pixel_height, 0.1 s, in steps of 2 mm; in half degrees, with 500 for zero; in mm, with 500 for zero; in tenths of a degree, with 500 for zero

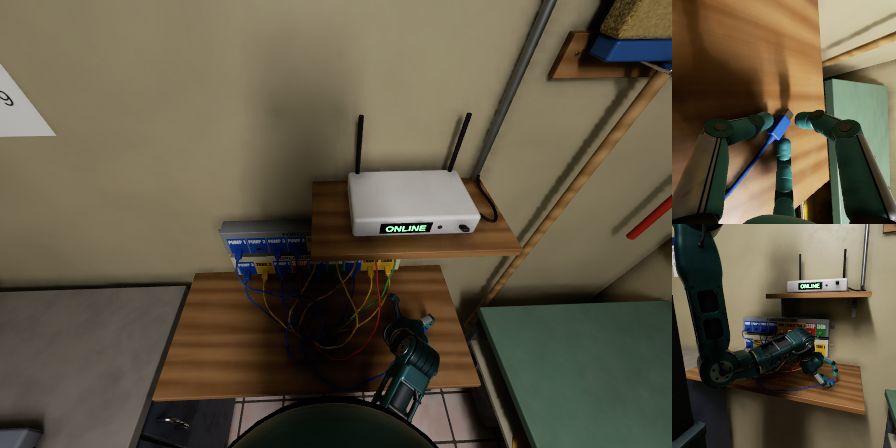R 231 765 321, 57 71 41, 79 -35 -50, 31, tips 0 -24 152, 20 12 152, -21 12 152. Base. Camera 1678, 0 73 68, 100 0 0

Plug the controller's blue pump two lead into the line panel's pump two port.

R420331456500500500492t500505500i496498500m504498500 B500500500
